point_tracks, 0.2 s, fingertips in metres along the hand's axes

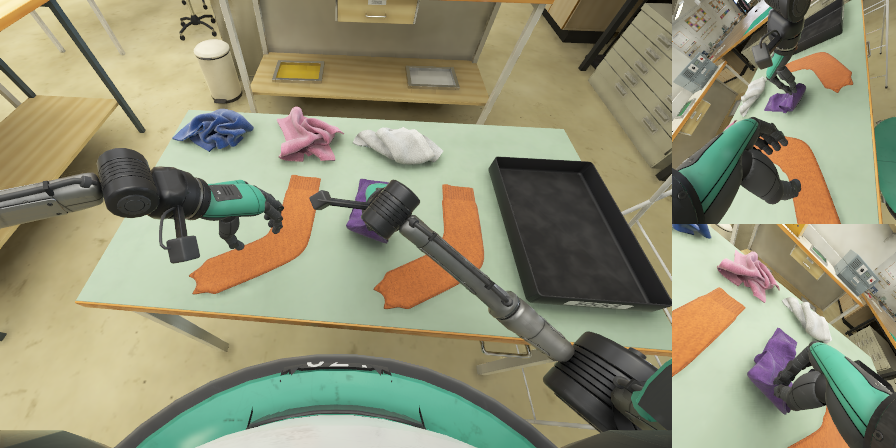R 75 -4 599, 0 54 84, 17 -83 53, 0, tips 15 39 125, 22 50 125, 8 52 126, -13 47 122, -28 49 109. L -143 20 509, 0 55 84, -82 47 -31, 54, tips 15 -12 124, 21 -81 126, 4 -81 125, -12 -81 121, -28 -83 109. Base. Head 0 54. Camera 1370, 0 -54 -84
0: (377.5, 184.6, 0.498)
1: (369.7, 225.1, 0.594)
2: (370.7, 217.4, 0.604)
3 thumb: (0.015, 0.039, 0.125)
4 index: (0.022, 0.050, 0.125)
5 middle: (0.008, 0.052, 0.126)
6 ring: (-0.013, 0.047, 0.122)
7 little: (-0.028, 0.049, 0.109)
10: (237.0, 192.0, 0.409)
11: (237.3, 244.1, 0.498)
12: (274.2, 224.5, 0.521)
13 thumb: (0.015, -0.012, 0.124)
14 index: (0.021, -0.081, 0.126)
15 middle: (0.004, -0.081, 0.125)
16 ring: (-0.012, -0.081, 0.121)
17 little: (-0.028, -0.083, 0.109)
base: (0.000, 0.000, 0.000)
head: (0.000, 0.949)

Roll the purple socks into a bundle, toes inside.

0: (377.8, 183.4, 0.498)
1: (370.2, 224.5, 0.593)
2: (371.1, 216.8, 0.604)
3 thumb: (0.020, 0.079, 0.101)
4 index: (0.018, 0.026, 0.113)
5 middle: (0.005, 0.040, 0.119)
7 little: (-0.028, 0.050, 0.109)
10: (237.1, 192.0, 0.409)
11: (237.4, 244.1, 0.498)
12: (274.2, 224.5, 0.521)
13 thumb: (0.015, -0.013, 0.124)
16 ring: (-0.012, -0.082, 0.121)
17 little: (-0.028, -0.084, 0.109)
